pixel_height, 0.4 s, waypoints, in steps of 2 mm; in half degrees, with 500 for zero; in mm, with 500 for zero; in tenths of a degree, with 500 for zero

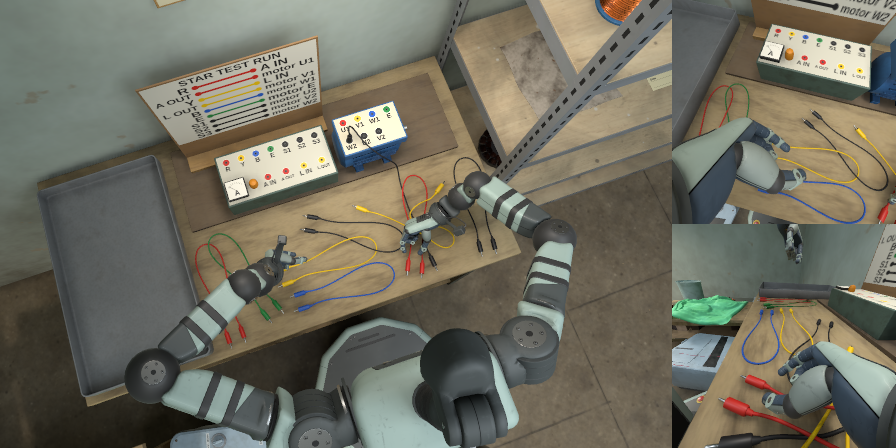R 204 1415 271, -10 71 -70, -99 0 13, 17, tips 12 19 104, 12 60 105, 5 37 62, -9 34 55. L -97 1256 226, 74 65 18, 66 -65 -38, 17, tips 12 -19 105, 13 -60 105, 6 -37 63, -9 -34 56. Base. Camera 2268, 0 97 24, 100 0 0

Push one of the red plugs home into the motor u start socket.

R411252425500501500496t500503500i500497500m500499500r500500500 L296256506500500500501t500500500i500499500m500499500r500500500 B500500500
